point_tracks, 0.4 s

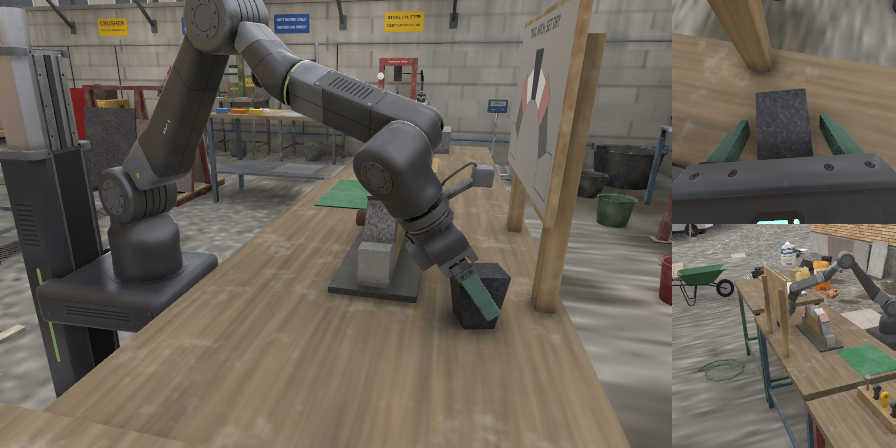R 196 94 625, 57 77 29, 4 33 -94, 88. Base. Camera 333, 1 -95 -32
0: (431.7, 224.5, 0.590)
1: (463.0, 273.8, 0.675)
2: (489.5, 310.2, 0.574)
base: (0.000, 0.000, 0.000)

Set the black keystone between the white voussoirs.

0: (431.5, 224.4, 0.589)
1: (471.1, 284.9, 0.641)
2: (479.4, 296.3, 0.608)
